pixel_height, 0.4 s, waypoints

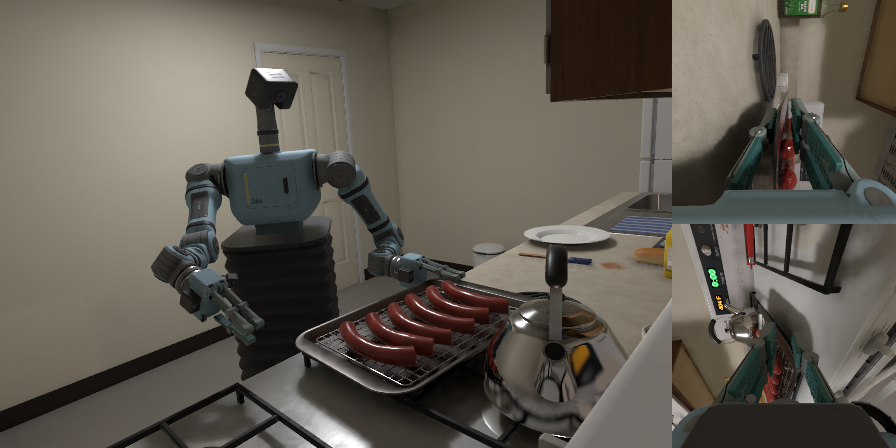R -192 327 731, 73 45 -52, -36 89 26, 20. L 257 371 1008, 73 7 -68, 5 -100 -5, 18. Camera 432, -2 20 98, 100 9 0

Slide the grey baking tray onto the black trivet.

R246329105 L453281061500500500482
